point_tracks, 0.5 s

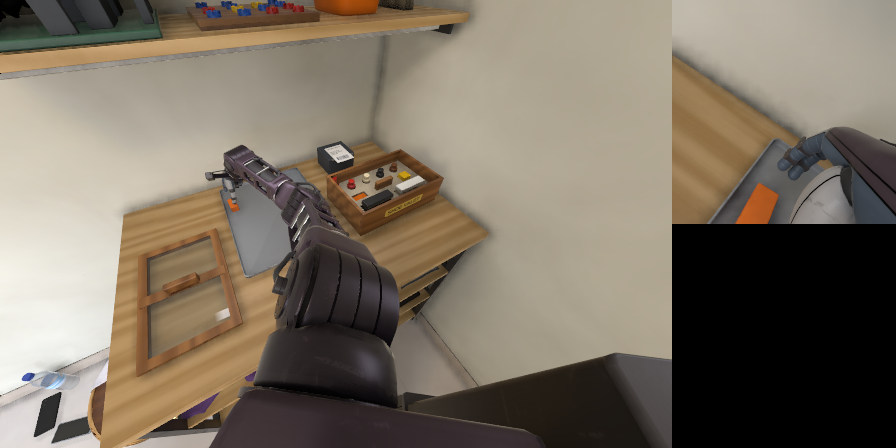R -359 -101 764, -21 74 64, -53 -63 56, 63, tips 13 1 105, 20 77 105, 6 77 105, -8 34 55, -18 33 50. Base. Head -83 49. Camera 573, 0 -66 -75
0: (226.5, 161.2, 0.688)
1: (233.2, 200.5, 0.741)
2: (226.8, 186.9, 0.788)
3: (0.013, 0.001, 0.105)
4: (0.020, 0.077, 0.105)
5: (0.006, 0.077, 0.105)
6: (-0.008, 0.034, 0.055)
7: (-0.018, 0.033, 0.050)
base: (0.000, 0.000, 0.000)
head: (-1.448, 0.849)

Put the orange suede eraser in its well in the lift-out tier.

0: (224.5, 161.3, 0.689)
1: (231.3, 200.5, 0.742)
2: (224.9, 186.9, 0.788)
3: (0.013, 0.002, 0.105)
7: (-0.017, 0.033, 0.049)
